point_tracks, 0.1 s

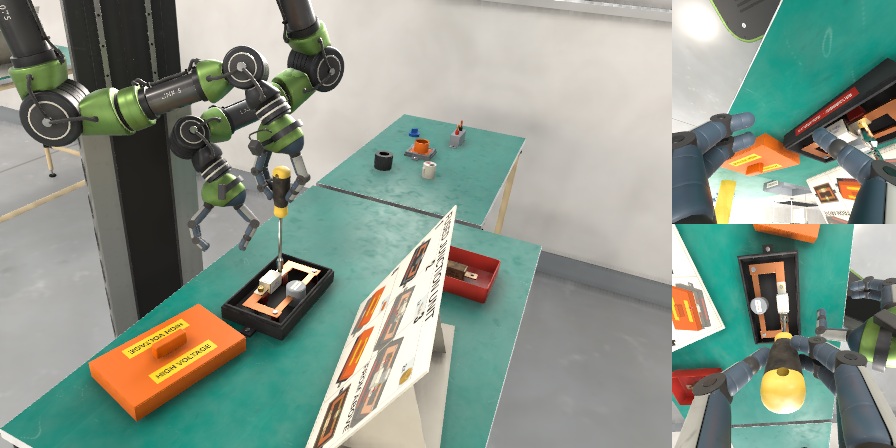R -108 -62 1033, -6 87 49, -90 -26 35, 22, tips 0 -22 145, 12 15 146, -12 19 145. L -235 48 1119, -3 100 10, 100 2 9, 59, tips 0 39 137, 12 -38 138, -12 -37 138. Base. Camera 685, 6 -87 -49
0: (279.6, 131.7, 0.974)
1: (288.5, 193.5, 1.026)
2: (269.8, 188.4, 1.040)
3: (0.000, -0.022, 0.145)
4: (0.012, 0.015, 0.146)
5: (-0.012, 0.019, 0.145)
10: (222.9, 188.6, 1.107)
11: (241.8, 246.3, 1.123)
12: (203.3, 245.8, 1.115)
13: (0.000, 0.039, 0.137)
14: (0.012, -0.038, 0.138)
15: (-0.012, -0.037, 0.138)
base: (0.000, 0.000, 0.000)

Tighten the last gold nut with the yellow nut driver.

0: (278.5, 132.9, 0.977)
1: (280.9, 194.9, 1.025)
2: (275.9, 189.3, 1.046)
3: (0.000, 0.006, 0.133)
4: (0.012, -0.005, 0.137)
5: (-0.012, -0.004, 0.135)
10: (222.8, 188.5, 1.108)
11: (241.6, 246.2, 1.123)
12: (203.2, 245.7, 1.115)
15: (-0.012, -0.038, 0.138)
